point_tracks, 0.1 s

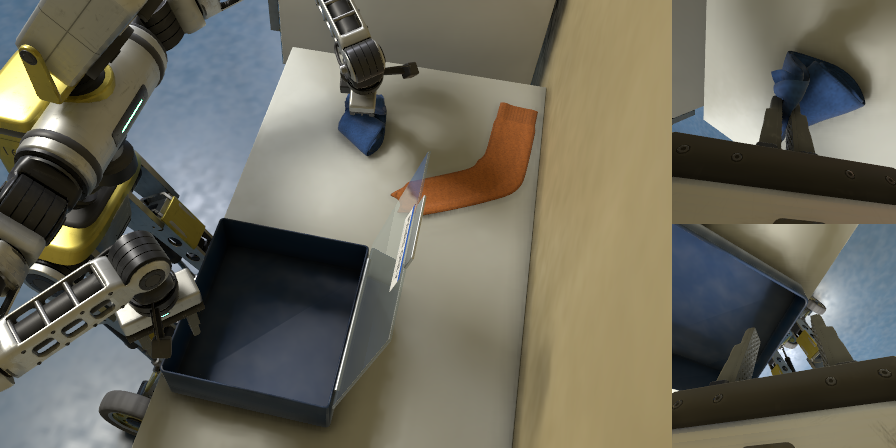R -242 166 1057, 0 57 82, -88 40 -28, 58. L 58 -247 1433, 5 16 99, -10 98 -15, 6. Base. Camera 1953, 0 -58 -82
0: (154.1, 295.6, 0.959)
1: (195.7, 323.9, 1.068)
2: (146.0, 347.3, 1.046)
10: (363.4, 78.1, 1.314)
11: (363.2, 105.8, 1.431)
12: (364.4, 93.1, 1.435)
base: (0.000, 0.000, 0.000)

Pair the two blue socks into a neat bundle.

0: (154.2, 295.8, 0.959)
1: (195.8, 324.0, 1.068)
2: (146.1, 347.3, 1.047)
10: (361.0, 99.9, 1.304)
11: (362.0, 118.4, 1.424)
12: (363.0, 105.8, 1.424)
